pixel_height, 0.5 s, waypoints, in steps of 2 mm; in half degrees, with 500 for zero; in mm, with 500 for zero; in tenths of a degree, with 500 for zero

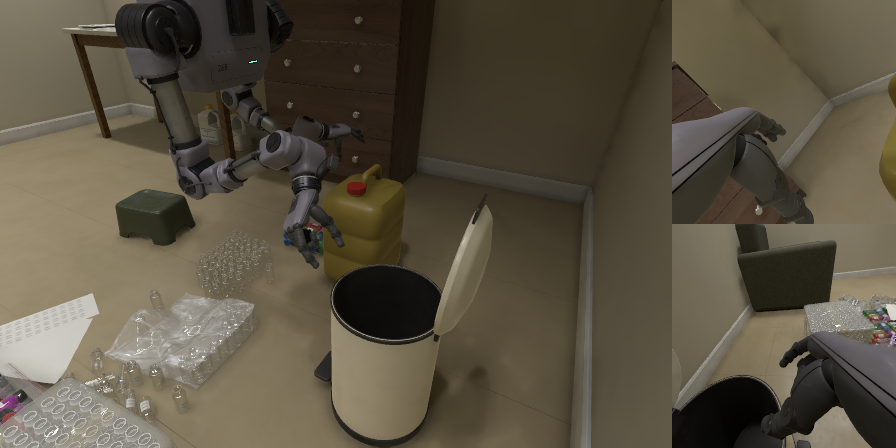R -22 449 657, 54 76 -36, -66 11 -75, 47, tips 15 4 124, 24 88 125, 5 43 74, -11 40 66, -27 38 59. L 57 490 1419, 40 85 35, -75 52 -40, 96, tips 15 12 123, 26 -105 124, 5 -106 125, -16 -106 122, -40 -102 103. Base. Camera 896, 0 50 87, 100 0 0

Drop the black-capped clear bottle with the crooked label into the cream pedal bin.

done
